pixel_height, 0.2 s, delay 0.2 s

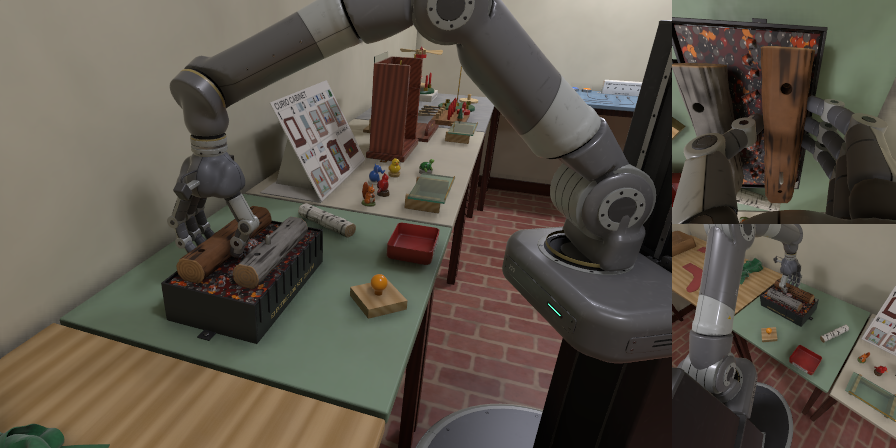R -209 420 801, 0 100 1, -94 0 34, 50, tips 0 -38 175, 30 36 178, 0 36 178, -30 36 178. Base. Camera 528, 1 43 90, 100 -2 0

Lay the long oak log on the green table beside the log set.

R216227138500500500485t500525493i500487497m500487497r500487497
